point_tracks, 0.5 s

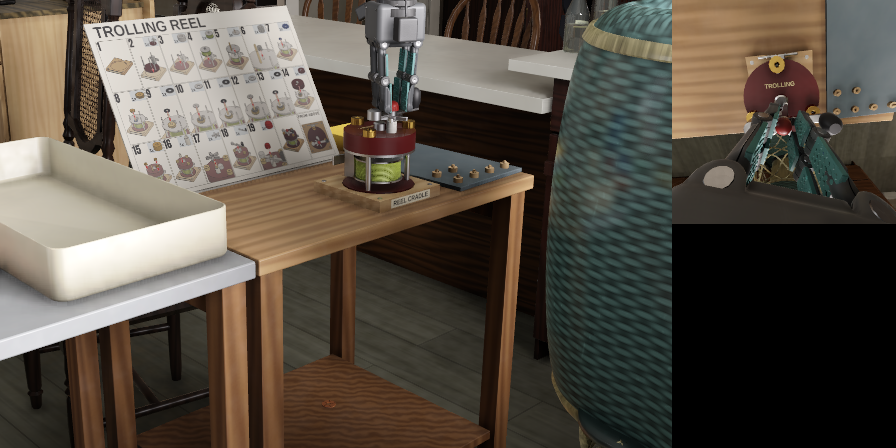R 88 -198 1529, -2 94 33, 93 -11 34, 23. Camera 473, 1 -95 -33
0: (394.2, 19.2, 1.489)
1: (378.9, 97.5, 1.522)
2: (403.8, 95.9, 1.536)

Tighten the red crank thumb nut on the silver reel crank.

0: (393.8, 19.0, 1.489)
1: (382.2, 98.5, 1.514)
2: (399.8, 94.8, 1.544)
